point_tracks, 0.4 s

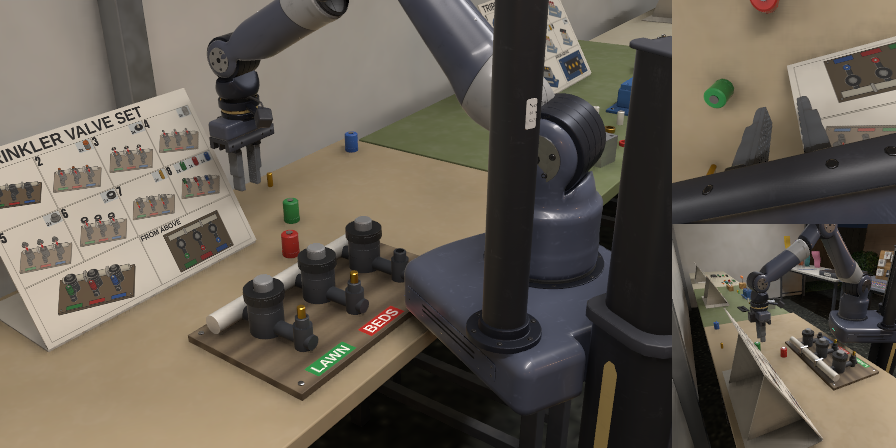R -157 -78 1370, 5 89 45, -62 38 -69, 28. Base. Camera 646, -5 -89 -44
0: (239.4, 114.0, 1.316)
1: (255.7, 174.4, 1.386)
2: (236.6, 183.5, 1.353)
base: (0.000, 0.000, 0.000)

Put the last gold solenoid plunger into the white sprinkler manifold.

base: (0.005, -0.006, 0.000)
